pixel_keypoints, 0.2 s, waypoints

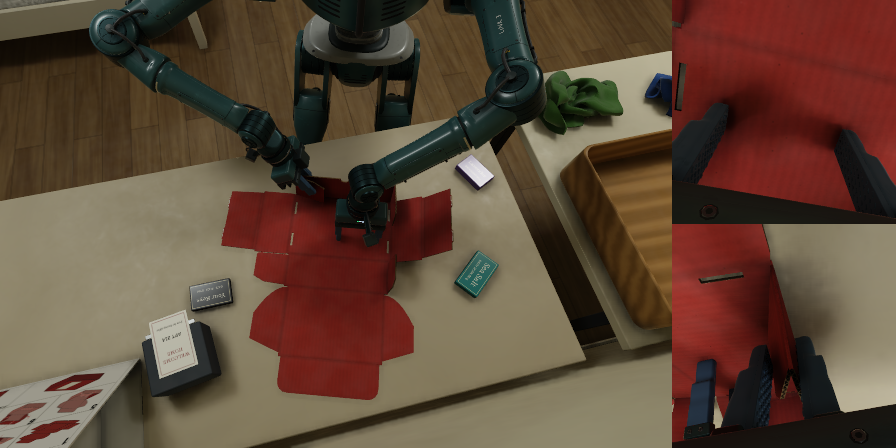R -61 -93 949, 48 48 74, 8 -86 50, 19. L 52 30 940, -3 52 85, -100 -8 2, 80. Base. Camera 896, 1 -38 -92

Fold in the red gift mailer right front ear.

R446382429468447439469417452 L525479514500516512540521513 B500500500
